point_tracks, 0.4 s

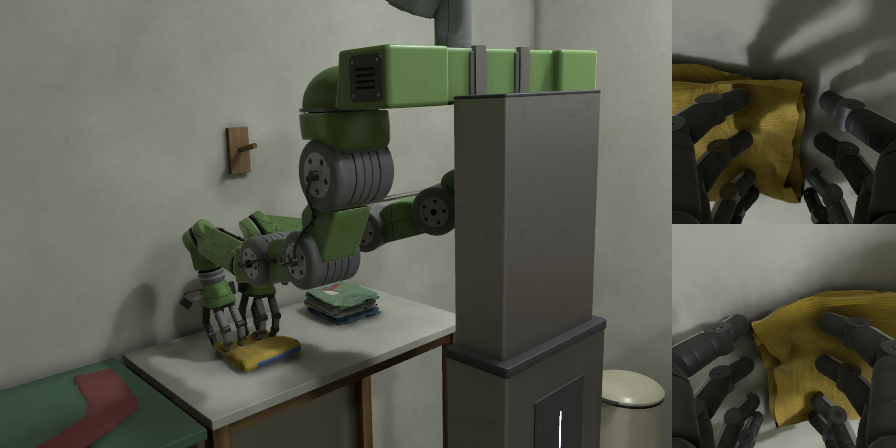R -190 265 1537, 1 100 5, 59 4 -80, 50, tips 19 -33 147, 18 33 147, -18 33 147, -18 -33 147. L -260 278 1487, 19 97 18, -59 -4 81, 50, tips 19 33 147, 18 -33 146, -18 -33 147, -18 33 147. Base. Camera 579, -4 -98 -20
0: (257.1, 282.1, 1.531)
1: (251.0, 328.0, 1.565)
2: (265.0, 333.0, 1.509)
3: (0.019, -0.033, 0.147)
4: (0.018, 0.033, 0.147)
5: (-0.018, 0.033, 0.147)
6: (-0.018, -0.033, 0.147)
10: (214.7, 292.1, 1.465)
11: (219.3, 336.9, 1.515)
12: (232.6, 342.5, 1.459)
13: (0.019, 0.033, 0.147)
14: (0.018, -0.033, 0.146)
15: (-0.018, -0.033, 0.147)
16: (-0.018, 0.033, 0.147)
base: (0.000, 0.000, 0.000)

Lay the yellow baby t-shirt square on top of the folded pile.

0: (256.9, 283.9, 1.531)
1: (251.0, 329.8, 1.565)
2: (264.8, 334.8, 1.509)
10: (215.1, 293.8, 1.466)
11: (219.7, 338.5, 1.516)
12: (233.0, 344.2, 1.459)
15: (-0.018, -0.033, 0.146)
